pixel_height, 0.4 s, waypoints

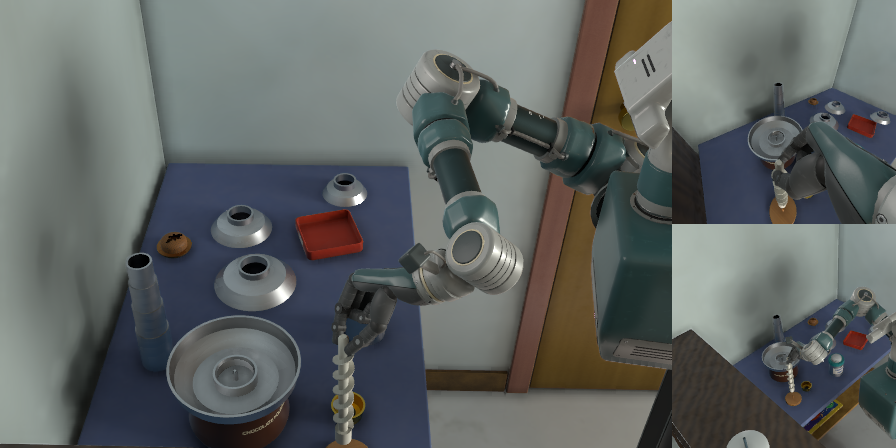R 15 784 732, -47 81 -35, -60 0 80, 2, tips 15 34 124, 16 58 126, 6 44 64, -10 41 57, -22 41 52. Base. Camera 1051, 0 63 78, 100 0 0

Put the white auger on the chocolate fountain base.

R303288329500486500498t501511497i502489496m500500499r500501499l500501499 B500500500
